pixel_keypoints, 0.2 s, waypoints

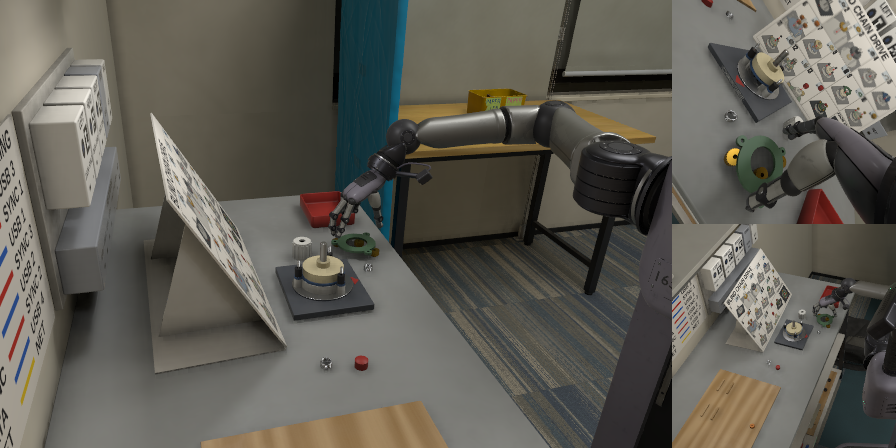R 44 8 1127, -5 90 43, -88 16 -44, 81, tips 13 -11 103, 19 88 105, 5 90 105, -8 34 55. Base. Camera 546, 4 -90 -43

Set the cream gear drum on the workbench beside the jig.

R525418498542495498499508498t500506501i500497501m500496500r500500500 B500500500
